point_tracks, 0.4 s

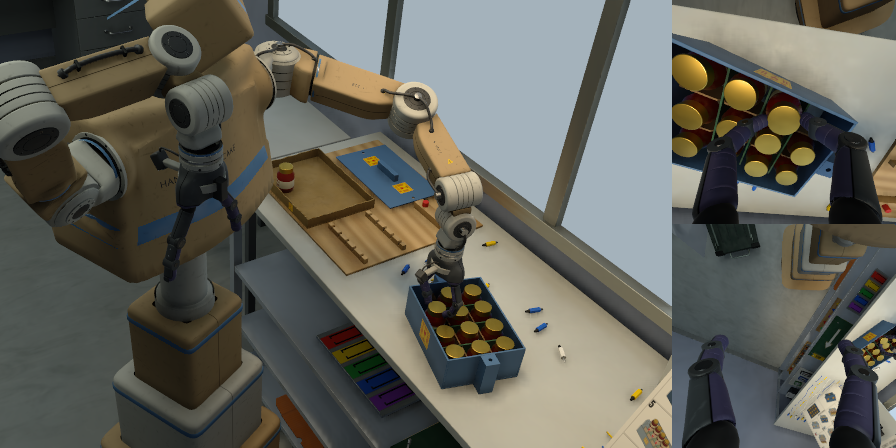R -195 33 1128, -7 80 60, 54 -47 70, 126, tips 0 -74 146, 0 74 147. L 223 181 1670, -7 80 59, -67 -48 57, 34, tips 0 25 146, 0 -25 146. Base. Camera 1222, 7 -80 -59
0: (201.2, 178.0, 1.057)
1: (169.6, 270.7, 1.077)
2: (234.9, 222.4, 1.179)
3: (0.000, -0.074, 0.146)
4: (0.000, 0.074, 0.147)
10: (445.2, 263.0, 1.599)
11: (427.5, 298.5, 1.685)
12: (445.6, 311.7, 1.655)
13: (0.000, 0.025, 0.146)
14: (0.000, -0.025, 0.146)
base: (0.000, 0.000, 0.000)

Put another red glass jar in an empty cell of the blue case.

0: (201.2, 178.2, 1.057)
1: (169.7, 270.9, 1.077)
2: (234.9, 222.6, 1.179)
10: (443.7, 268.9, 1.609)
11: (428.9, 305.9, 1.690)
12: (441.9, 315.4, 1.668)
13: (0.000, 0.009, 0.141)
14: (0.000, 0.000, 0.138)
